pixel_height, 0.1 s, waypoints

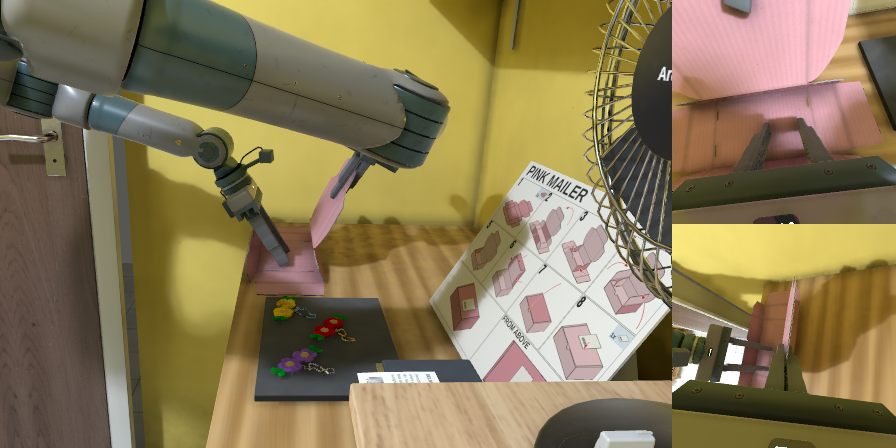R 17 268 1083, -44 81 39, 89 44 8, 2. L -93 398 1055, 53 84 5, 8 0 -100, 50. Base. Camera 416, 1 30 96, 100 -5 0

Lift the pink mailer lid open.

R346193146500500503498 L281256013499500501500 B500500501
